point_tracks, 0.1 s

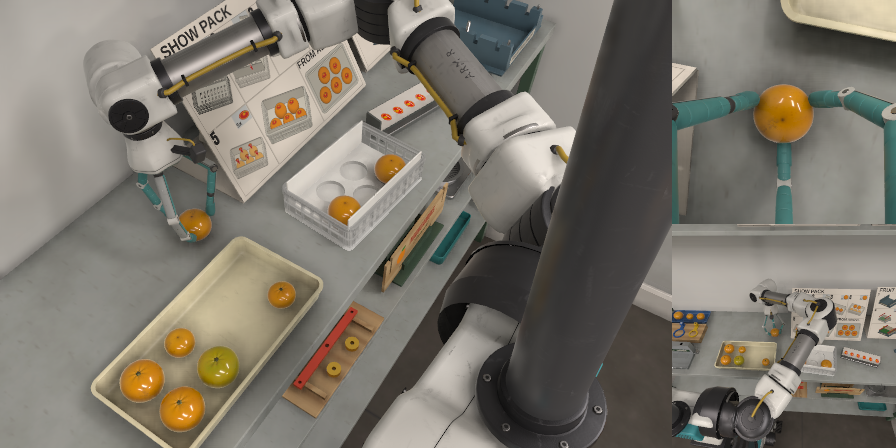R -242 -4 993, 16 66 74, -78 54 -31, 53, tips 0 -33 199, 28 17 199, -29 17 199. Base. Camera 1628, 1 -65 -76
0: (164.4, 168.8, 0.904)
1: (209.6, 208.8, 1.004)
2: (172.2, 232.2, 0.981)
3: (0.000, -0.033, 0.199)
4: (0.028, 0.017, 0.199)
5: (-0.029, 0.017, 0.199)
base: (0.000, 0.000, 0.000)

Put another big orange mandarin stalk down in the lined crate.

0: (164.6, 168.9, 0.905)
1: (205.4, 211.6, 1.002)
2: (176.8, 229.5, 0.984)
3: (0.000, -0.019, 0.196)
4: (0.011, 0.007, 0.194)
5: (-0.011, 0.006, 0.194)
